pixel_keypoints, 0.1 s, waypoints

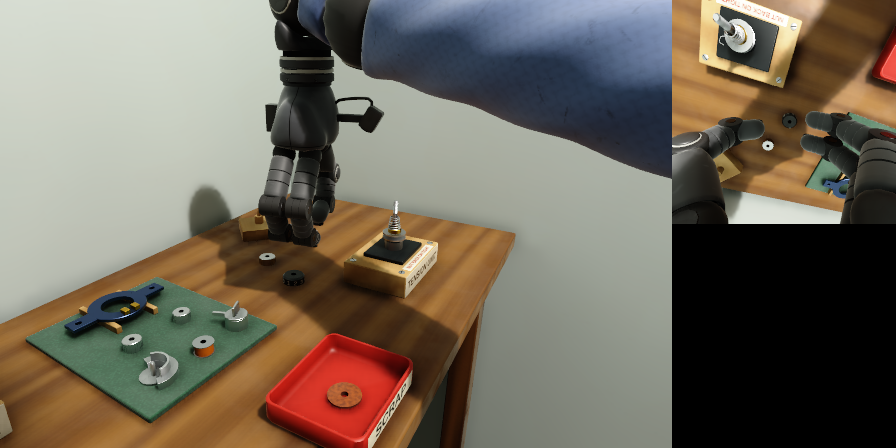R -33 8 580, -1 93 37, -29 35 -89, 45, tips 0 -35 159, 15 35 162, -15 32 160. Base. Camera 289, 1 -93 -37

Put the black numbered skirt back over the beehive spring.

R456411515466535510449564519t500501500i500496497m500500500 B500500500
